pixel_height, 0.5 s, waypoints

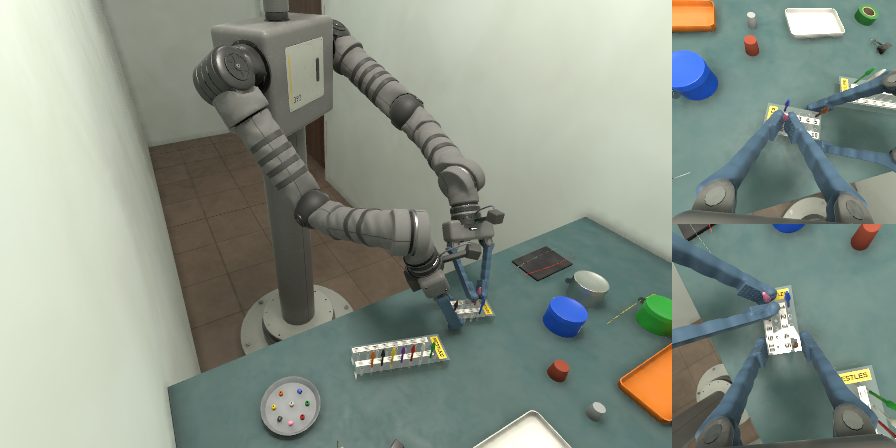R 243 619 529, 47 88 5, 10 0 -99, 49. L 301 591 550, 10 74 -66, -99 0 -15, 2. Camera 644, 0 59 81, 100 0 0

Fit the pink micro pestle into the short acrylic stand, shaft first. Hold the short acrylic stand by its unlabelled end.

R448309025500500500490 L475295047500500500514
